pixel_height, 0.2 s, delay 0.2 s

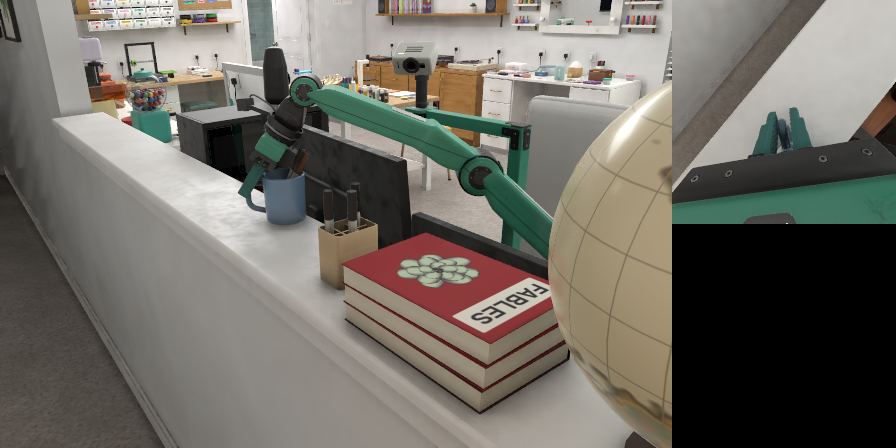R -181 326 1015, -56 82 5, 7 -1 100, 17. Camera 389, -1 37 93, 100 4 0

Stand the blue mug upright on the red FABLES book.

R246187062499502500483
